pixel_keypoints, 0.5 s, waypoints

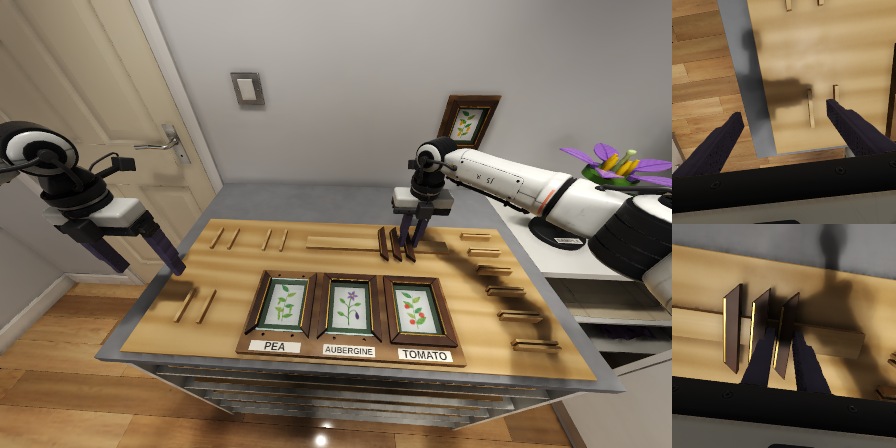R 202 50 629, 0 73 68, 100 4 -4, 25. L -393 90 472, 0 73 68, 100 3 -4, 116. Base. Head 3 43. Camera 501, 0 -73 -68

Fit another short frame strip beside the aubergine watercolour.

R581473494566522494576523495 B500500500
